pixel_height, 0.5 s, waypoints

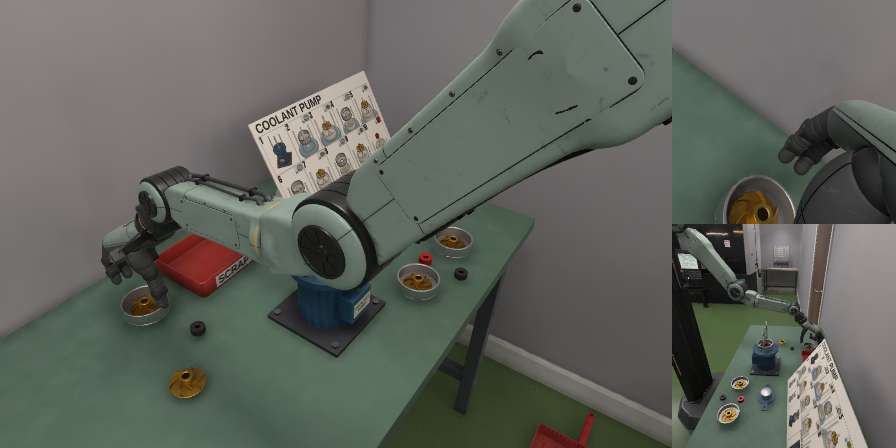R -348 614 668, 0 100 0, -81 0 58, 96, tips 20 -3 149, 31 113 150, 8 113 150, -13 50 72. Camera 678, 1 58 82, 100 -1 0

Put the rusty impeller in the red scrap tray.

R139283068500500500499t500501500i500501500m500501500r500498507
